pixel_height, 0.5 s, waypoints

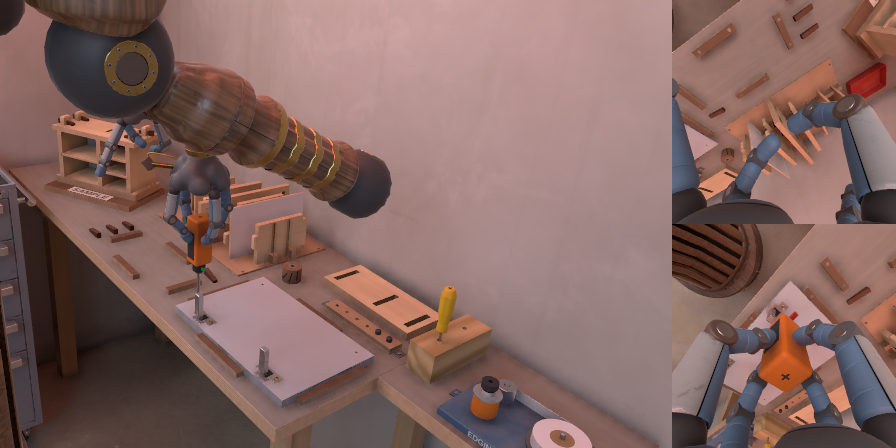R -232 603 1226, 0 100 1, 76 -1 65, 34, tips 0 -26 177, 28 0 177, 0 28 178, -26 0 178. L -419 530 1525, 8 95 30, -84 -10 54, 18, tips 0 19 163, 146 0 158, 0 -19 163, -145 0 159. Base. Camera 822, 4 41 91, 99 -10 0

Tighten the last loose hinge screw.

R199236209500500500485t500540469i445500452m500444450r556500450 L148148292500500500501t500500500i500500500m500500500r498500499 B500500500
